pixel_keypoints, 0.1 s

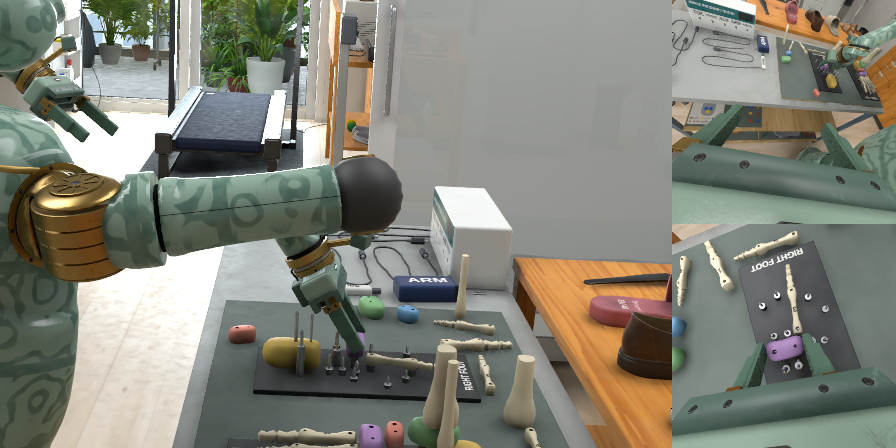R 29 163 1462, 48 85 23, -6 29 -96, 50. L -414 -161 1715, 76 65 -3, -19 18 -97, 110. Base. Camera 635, 6 -96 -28

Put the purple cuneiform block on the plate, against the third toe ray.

R481565500519651505518685495 L209293500 B500500500
